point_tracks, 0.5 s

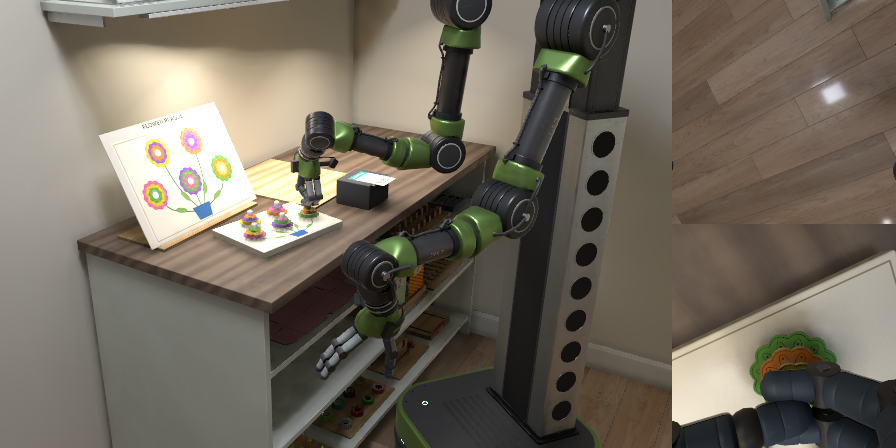R -76 -48 1904, -1 93 37, 47 34 -82, 0, tips 0 4 119, 12 -2 125, -12 -1 124. L 40 277 1347, -35 87 35, 86 14 50, 126, tips 0 75 145, 12 -74 147, -12 -74 147. Base. Camera 1538, 1 -92 -39
0: (306.5, 162.2, 1.859)
1: (305.0, 204.0, 1.912)
2: (308.3, 206.4, 1.896)
3: (0.000, 0.004, 0.119)
4: (0.012, -0.002, 0.125)
5: (-0.012, -0.001, 0.124)
10: (379.6, 317.1, 1.305)
11: (387.8, 370.6, 1.383)
12: (322.9, 367.6, 1.311)
13: (0.000, 0.075, 0.145)
14: (0.012, -0.074, 0.147)
15: (-0.012, -0.074, 0.147)
base: (0.000, 0.000, 0.000)

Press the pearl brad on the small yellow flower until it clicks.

0: (306.4, 156.2, 1.850)
1: (305.0, 198.2, 1.904)
2: (308.3, 200.5, 1.888)
3: (0.000, -0.005, 0.130)
4: (0.012, 0.004, 0.131)
5: (-0.012, 0.004, 0.131)
10: (379.6, 316.4, 1.305)
11: (387.8, 370.0, 1.383)
12: (322.8, 366.9, 1.311)
